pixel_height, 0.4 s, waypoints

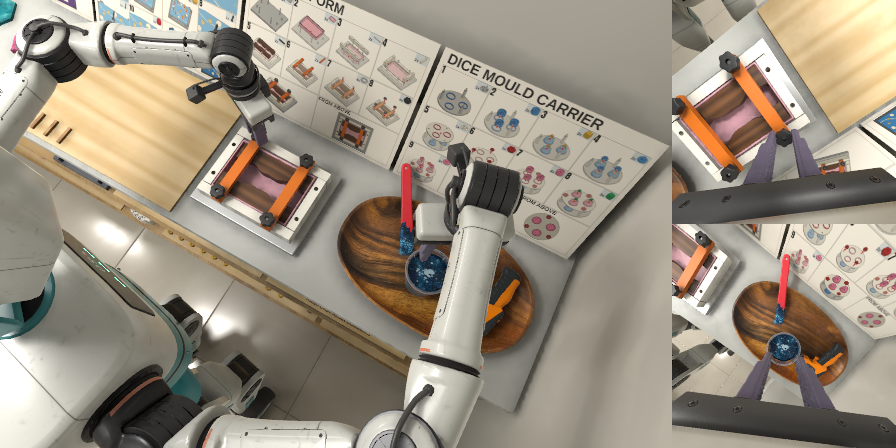R 178 750 211, 0 100 0, 100 0 -2, 45. L -170 880 516, 0 100 0, -55 0 83, 28. Base. Camera 962, 0 94 33, 100 0 0

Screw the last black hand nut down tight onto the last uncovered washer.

R440251212 L257132083500516499515 B500500500
